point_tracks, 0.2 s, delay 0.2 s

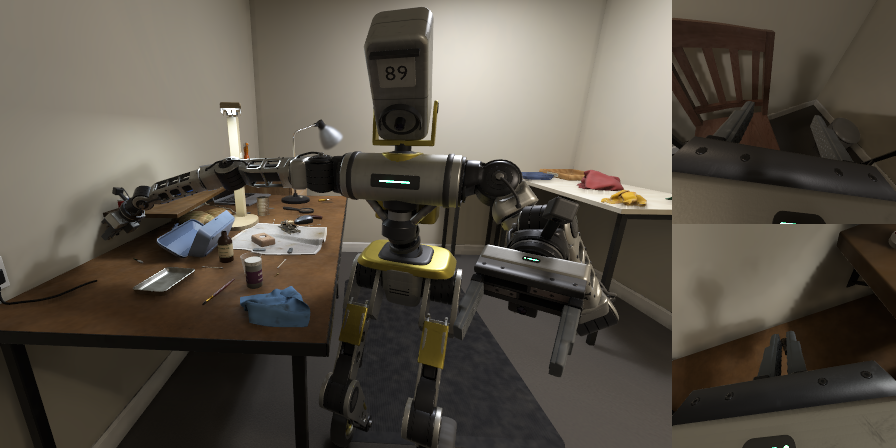R -759 38 1074, -76 57 31, 18 -27 94, 9. L 177 123 336, -58 57 -58, -77 -17 61, 80. Base. Camera 424, 0 -96 -28
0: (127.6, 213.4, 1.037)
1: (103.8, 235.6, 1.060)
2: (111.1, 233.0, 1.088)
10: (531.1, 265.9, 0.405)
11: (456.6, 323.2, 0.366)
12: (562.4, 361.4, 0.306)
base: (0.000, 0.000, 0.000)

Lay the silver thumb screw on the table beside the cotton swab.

0: (128.4, 213.3, 1.036)
1: (105.4, 235.2, 1.063)
2: (110.5, 233.4, 1.082)
10: (531.1, 266.1, 0.405)
11: (456.5, 323.4, 0.366)
12: (562.4, 361.6, 0.305)
